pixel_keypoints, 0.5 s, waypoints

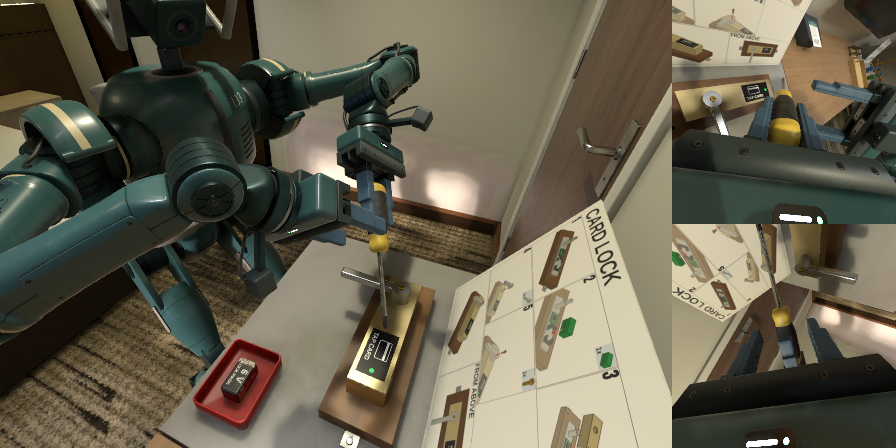R 27 10 444, 70 24 68, -72 24 65, 58. L 60 -10 482, 5 95 -32, -69 -20 -69, 29. Base. Camera 524, 1 -80 -59

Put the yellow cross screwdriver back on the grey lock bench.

R479487579 L533380499536486520545490479 B500500500
